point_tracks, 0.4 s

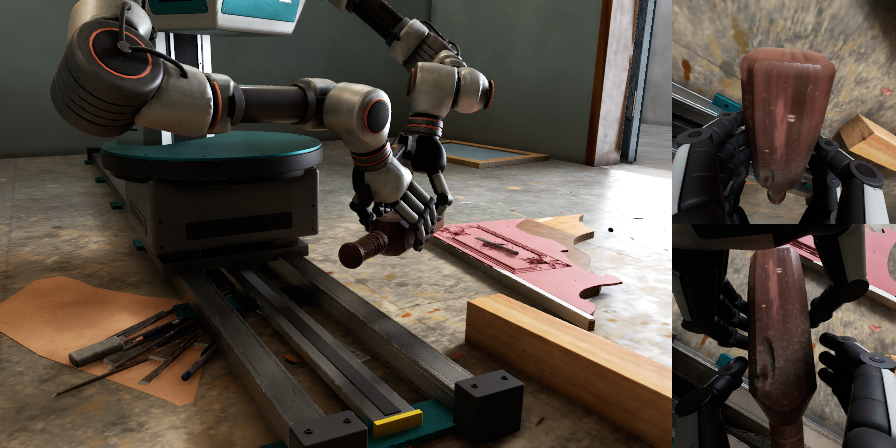R 100 7 1025, 29 71 64, 83 14 -54, 82, tips 0 -51 145, 23 48 147, 0 48 147, -23 48 147. L 129 -5 1065, -15 99 4, 83 14 -54, 60, tips 0 37 145, 23 -41 146, 0 -41 146, -23 -41 147. Base. Camera 407, 1 -97 -25
0: (377.1, 172.2, 0.948)
1: (368.8, 223.1, 1.052)
2: (422.8, 232.0, 0.997)
3: (0.000, -0.051, 0.145)
4: (0.023, 0.048, 0.147)
5: (0.000, 0.048, 0.147)
6: (-0.023, 0.048, 0.147)
10: (420.0, 150.9, 1.060)
11: (430.7, 223.2, 1.043)
12: (389.1, 216.6, 1.087)
13: (0.000, 0.037, 0.145)
14: (0.023, -0.041, 0.146)
15: (0.000, -0.041, 0.146)
16: (-0.023, -0.041, 0.147)
base: (0.000, 0.000, 0.000)

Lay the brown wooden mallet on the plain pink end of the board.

0: (372.5, 157.8, 0.930)
1: (364.6, 211.0, 1.034)
2: (419.2, 219.4, 0.979)
4: (0.023, 0.049, 0.147)
5: (0.000, 0.049, 0.147)
6: (-0.023, 0.049, 0.147)
10: (420.1, 149.8, 1.060)
11: (426.8, 221.4, 1.046)
12: (392.7, 216.1, 1.082)
13: (0.000, 0.011, 0.138)
14: (0.023, -0.026, 0.145)
15: (0.000, -0.026, 0.145)
16: (-0.023, -0.027, 0.145)
